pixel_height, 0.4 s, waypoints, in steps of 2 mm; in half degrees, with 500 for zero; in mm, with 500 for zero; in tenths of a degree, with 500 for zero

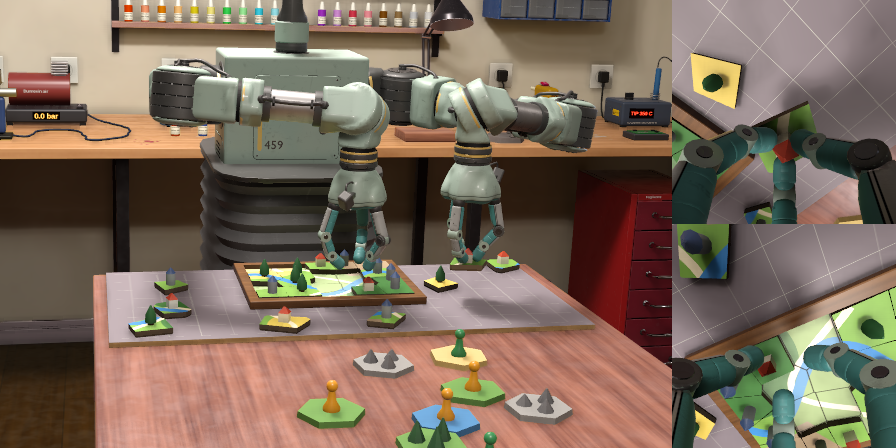R 47 469 1736, 1 100 1, -74 0 68, 35, tips 0 -26 146, 22 13 147, -22 12 146. L 229 459 1761, 1 100 -1, 100 -1 -9, 13, tips 0 14 145, 13 -7 146, -13 -7 146. Base. Camera 1299, 1 23 97, 100 -3 0

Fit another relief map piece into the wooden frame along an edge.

R304275415499411501501t500500500i500500500m501499500 L390243420501577501487t500491496i487506493m513506493 B500500500
